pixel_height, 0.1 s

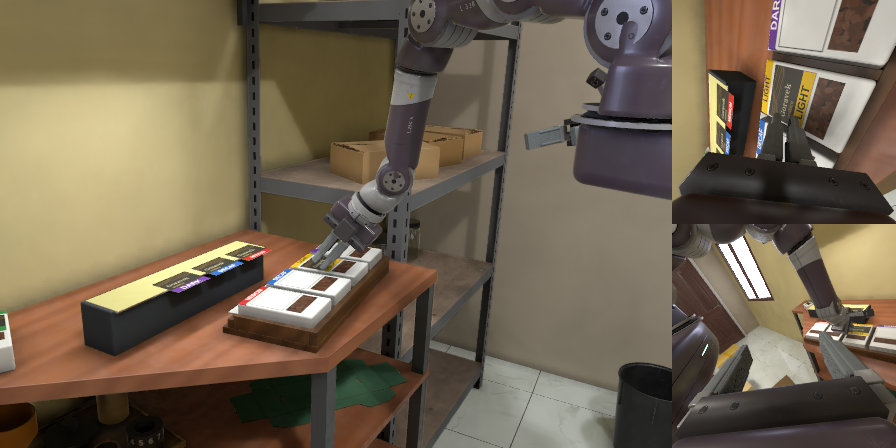R 369 111 947, -90 14 -42, -38 21 90, 94. L -15 363 1023, -56 80 23, 74 61 -29, 10. Camera 439, 1 28 96, 100 -3 0

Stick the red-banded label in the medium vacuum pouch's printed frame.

R553137328500500500500 L316248095502501505508
